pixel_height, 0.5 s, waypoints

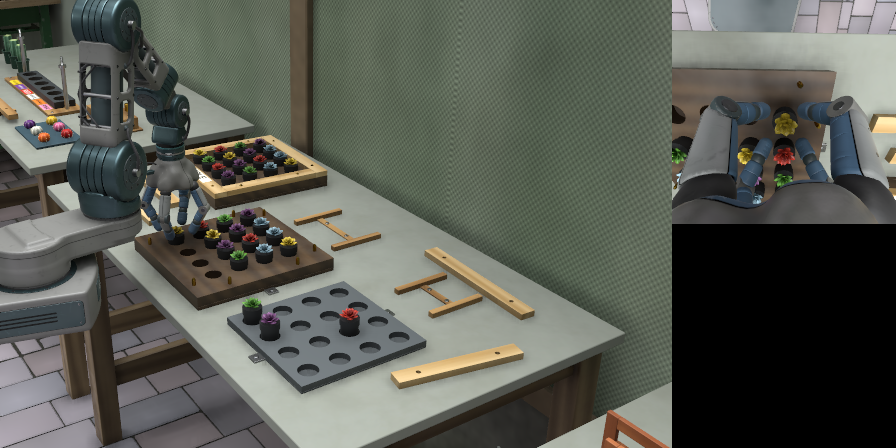R -338 827 1773, 0 100 0, 18 0 98, 55, tips 0 -37 158, 37 0 157, 0 37 157, -37 0 158. Base. Camera 894, 1 42 91, 100 -1 0

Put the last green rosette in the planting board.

R196230097501500501501t500499500i501500500m500500500r500500500 B500500500
